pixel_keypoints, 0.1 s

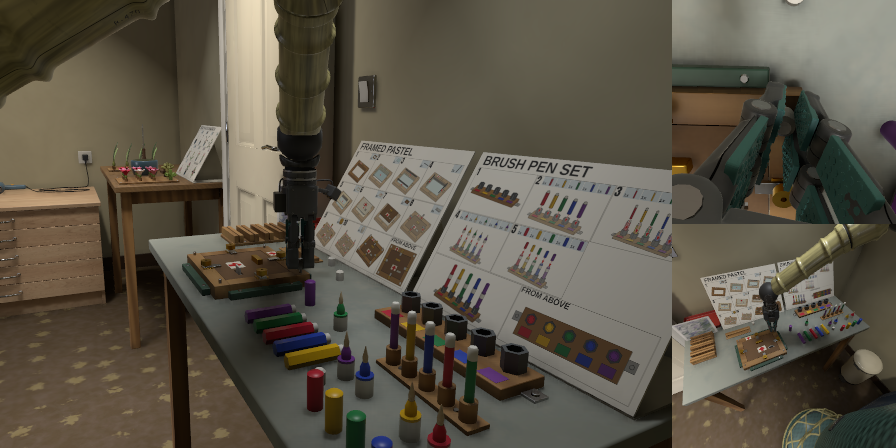R -70 66 991, -1 98 21, 21 20 -96, 11. Camera 1124, 2 -98 -21

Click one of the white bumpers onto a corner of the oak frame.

R464471503463560498464564508
